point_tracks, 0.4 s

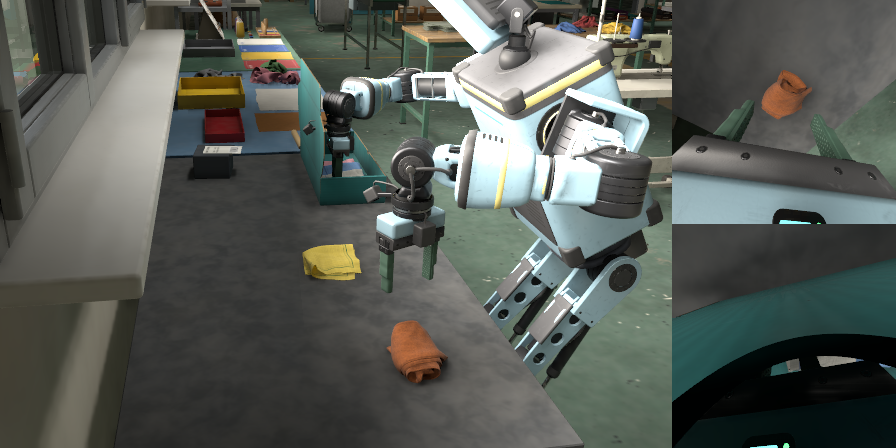R 3 -140 1978, -3 92 40, -17 -40 90, 30. L 123 93 1180, -1 92 39, 83 -21 52, 80. Base. Camera 710, 2 -92 -40
0: (337.2, 133.8, 1.930)
1: (337.4, 177.1, 1.955)
2: (334.4, 171.3, 2.000)
10: (410.7, 212.2, 1.133)
11: (428.8, 270.0, 1.206)
12: (383.8, 284.4, 1.154)
base: (0.000, 0.000, 0.000)

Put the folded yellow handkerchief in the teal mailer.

0: (345.1, 116.7, 1.904)
1: (345.5, 161.0, 1.928)
2: (342.0, 155.1, 1.976)
10: (410.6, 212.3, 1.133)
11: (428.8, 270.1, 1.206)
12: (383.7, 284.5, 1.154)
